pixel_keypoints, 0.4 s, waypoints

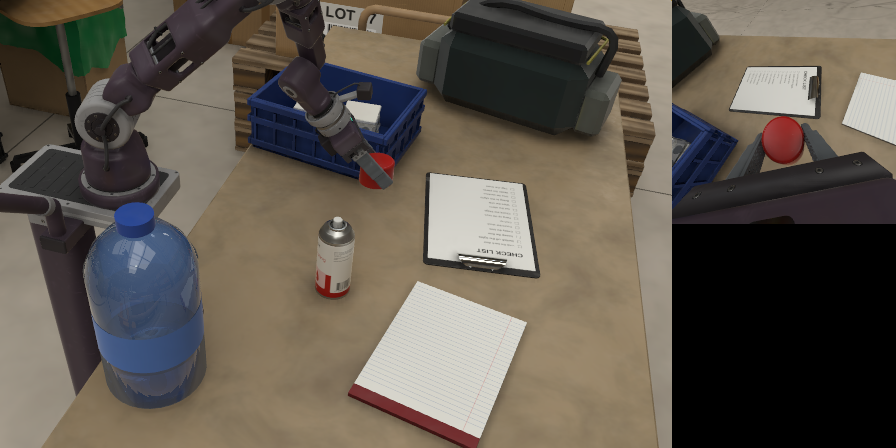R 82 -101 1335, 57 54 62, 22 62 -75, 59. Camera 905, 6 -78 -62

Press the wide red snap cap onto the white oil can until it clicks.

R467335461511399441500431441
